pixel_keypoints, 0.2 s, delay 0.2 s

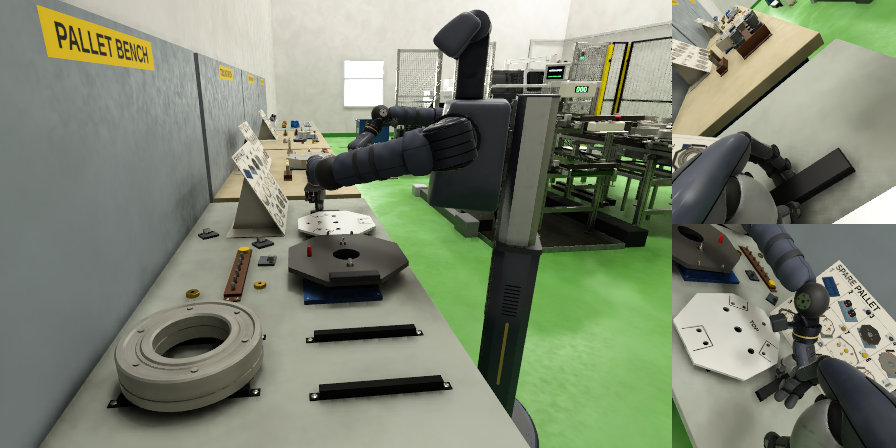R 95 -215 1530, 0 95 32, -83 18 -53, 33, tips 15 23 124, 23 71 126, 6 71 125, -10 40 66, -22 40 60. L -64 -51 1538, 0 95 32, 11 32 -94, 19, tips 15 -30 124, 25 -64 125, 8 -65 125, -10 -40 62, -21 -40 56. Base. Camera 463, 0 -95 -32

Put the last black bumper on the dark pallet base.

R524368500530414502517416498t500500500m500499500r500500500l500500499 L482432499483479504482477495t505464483i496521492m497519491r500500496l500500497 B500500500
